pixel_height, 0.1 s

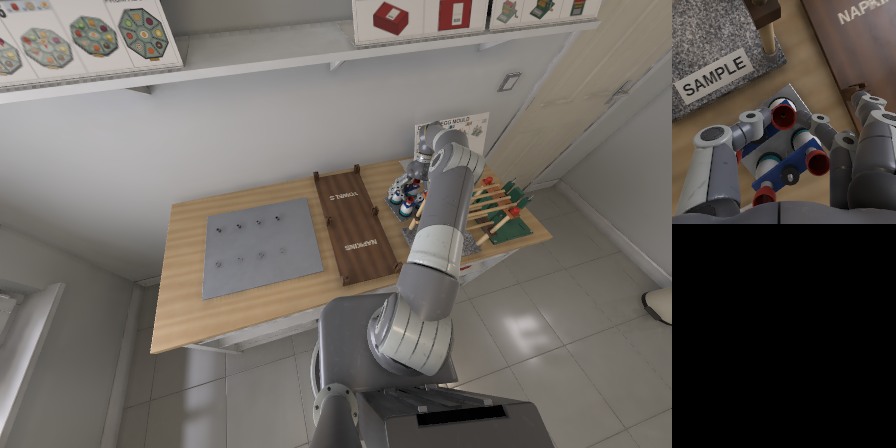R 345 801 661, -11 92 -38, -97 -1 25, 28, tips 0 -27 176, 30 94 176, 0 24 178, -30 96 176. Base. Head -5 57. Camera 923, 0 84 54, 100 0 0

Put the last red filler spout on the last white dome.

R410197118500500500485t500509497i500500500m500485495r500500500 B500500500 E500500
